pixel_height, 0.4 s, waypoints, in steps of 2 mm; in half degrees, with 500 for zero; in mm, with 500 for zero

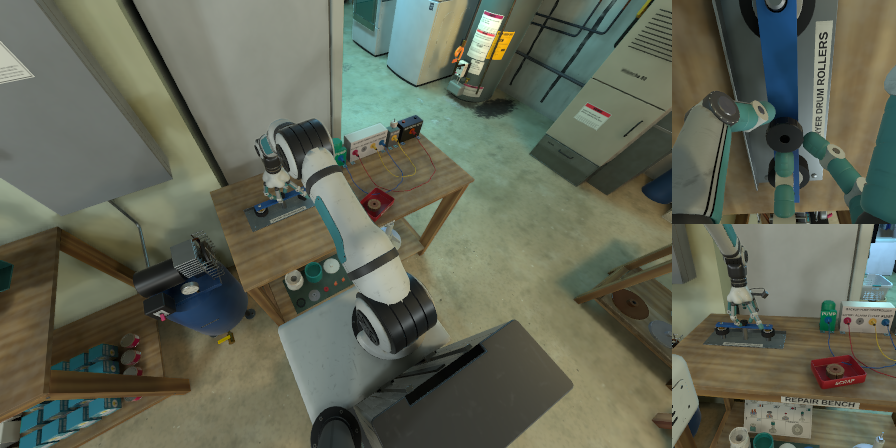R -234 816 692, 0 100 0, -48 0 -88, 36, tips 0 -26 147, 113 -37 129, 15 21 147, -15 21 146, -113 -37 129. Camera 1746, 0 83 55, 100 0 0

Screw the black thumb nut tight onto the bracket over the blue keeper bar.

R280194465500411501499t500501500i500500500m500500500r500500500l501501501
